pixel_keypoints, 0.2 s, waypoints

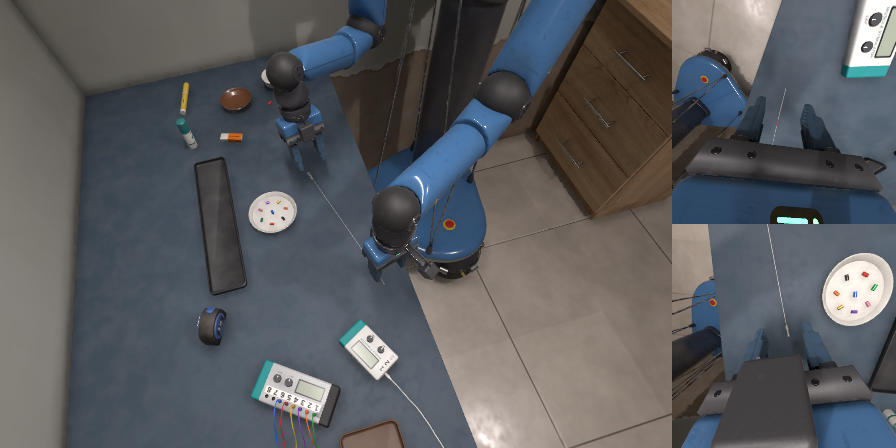R -63 -157 978, 18 68 71, -86 46 -21, 50. L 106 88 831, 5 49 87, -86 47 -22, 50. Camera 1659, -5 -50 -87

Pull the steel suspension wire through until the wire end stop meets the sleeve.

done
